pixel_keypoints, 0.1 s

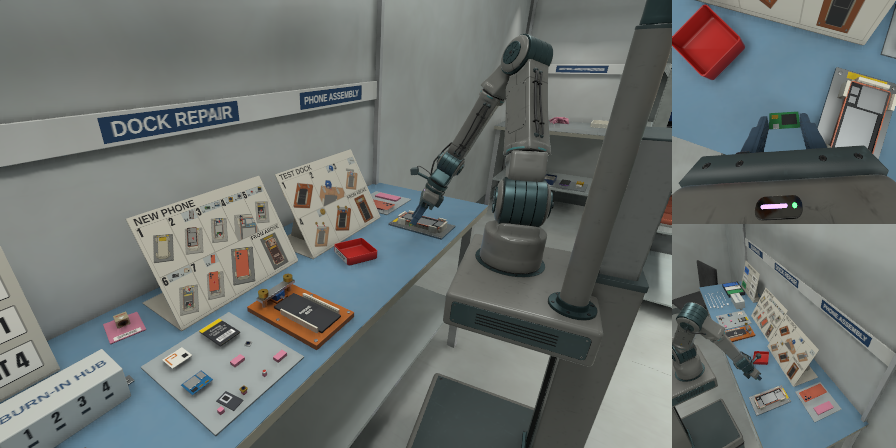R 276 -20 1298, -41 78 47, 26 -40 88, 45. Camera 614, -1 -91 -42

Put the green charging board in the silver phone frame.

R607443522587487531590480521
